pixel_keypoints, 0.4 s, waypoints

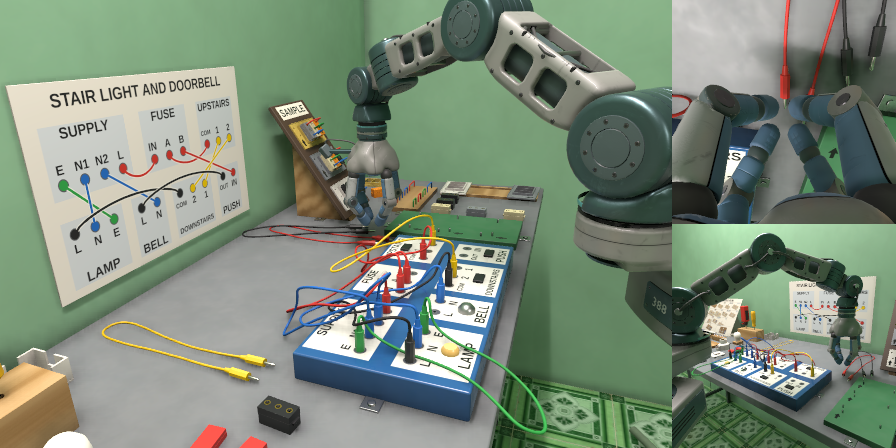R 78 -17 1030, 5 94 33, 86 -21 47, 20, tips 0 -20 157, 19 0 157, 0 19 157, -19 0 157. Base. Camera 396, -5 -94 -33

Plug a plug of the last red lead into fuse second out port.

R518434524526521515542508517t500500500i501500500m500500500r500500500 B500500500
